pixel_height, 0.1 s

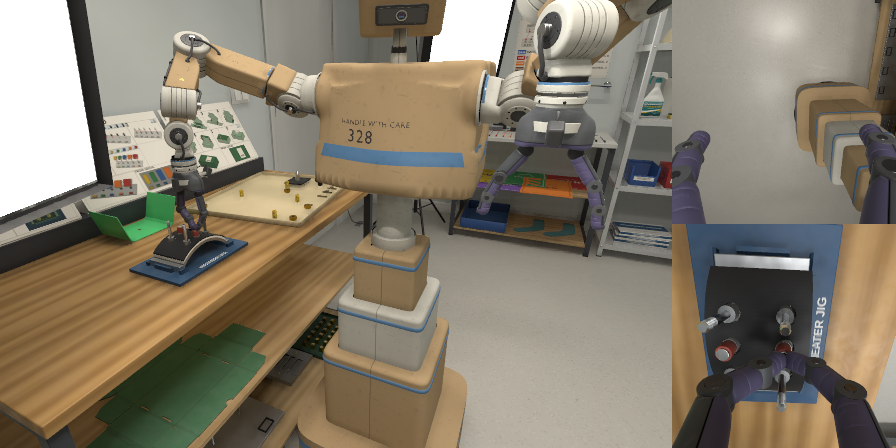R -378 380 937, 0 100 0, 90 0 -44, 0, tips 0 -6 145, 0 8 147. L 288 200 521, 0 100 0, -90 0 43, 126, tips 0 75 146, 0 -74 147. Base. Camera 485, -1 38 93, 100 2 0

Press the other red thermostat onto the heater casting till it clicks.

R193223108500500501500t500509494i500480488 L537211285 B500500500
